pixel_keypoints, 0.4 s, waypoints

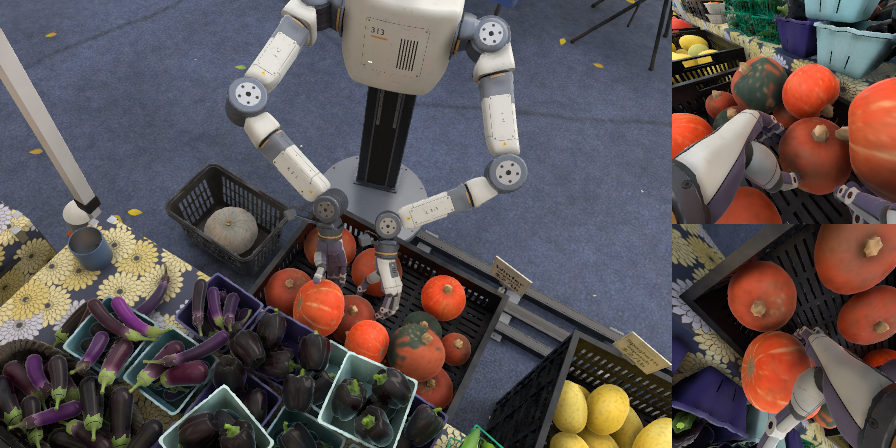R -40 169 1351, -12 96 -26, 11 27 96, 96, tips 15 -37 106, 22 129 108, 4 131 108, -12 131 104, -30 124 84. L 87 215 1439, -52 72 47, -59 -69 42, 58, tips 13 -10 125, 20 -83 126, 4 -83 125, -12 -83 122, -28 -86 109. Base. Camera 2006, 5 -54 -84

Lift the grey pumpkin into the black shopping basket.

R488532497479595496485607496t500500499i497488507m500500500r500500500l500500500 L552577498520609496533635501t502493500i500503500m500502500r500505500l500506500 B500500500
